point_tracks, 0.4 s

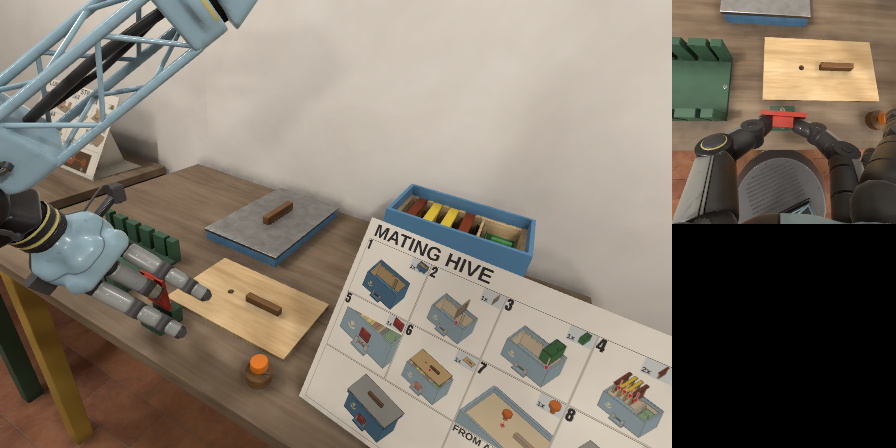R -320 98 589, 21 50 84, 86 30 -40, 23, tips 0 -27 176, 30 126 155, 0 20 175, -30 123 158. Base. Camera 514, 11 -87 -49
0: (81.7, 251.2, 0.488)
1: (132.3, 277.9, 0.598)
2: (149.4, 287.7, 0.580)
3: (0.000, -0.027, 0.176)
4: (0.030, 0.126, 0.155)
5: (0.000, 0.020, 0.175)
6: (-0.030, 0.123, 0.158)
base: (0.000, 0.000, 0.000)

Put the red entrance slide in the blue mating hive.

0: (81.6, 249.1, 0.487)
1: (135.2, 277.9, 0.593)
2: (146.5, 284.3, 0.582)
3: (0.000, 0.002, 0.163)
5: (0.000, -0.016, 0.157)
6: (-0.030, 0.123, 0.159)
